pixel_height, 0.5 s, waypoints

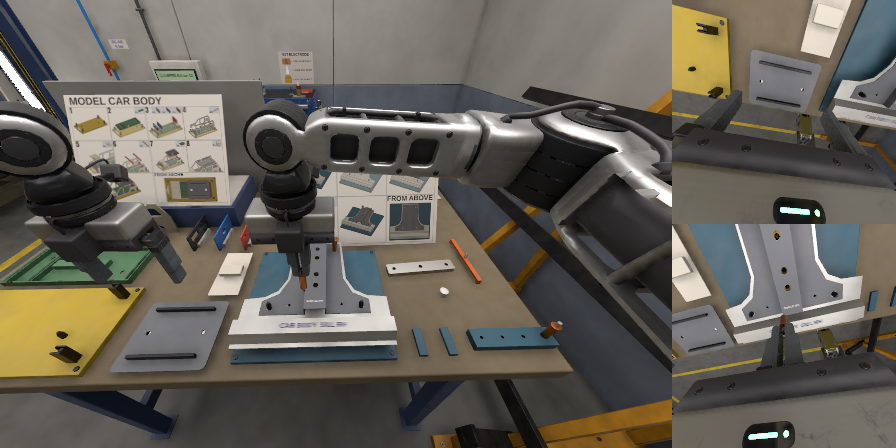R -57 285 240, 1 100 -1, 100 -1 2, 5. L -309 283 225, 0 100 0, 100 0 0, 110. Base. Head 0 39. Camera 449, 0 63 78, 100 0 0

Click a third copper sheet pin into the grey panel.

R283279127501499501495 L138273166500500500500 B500500500
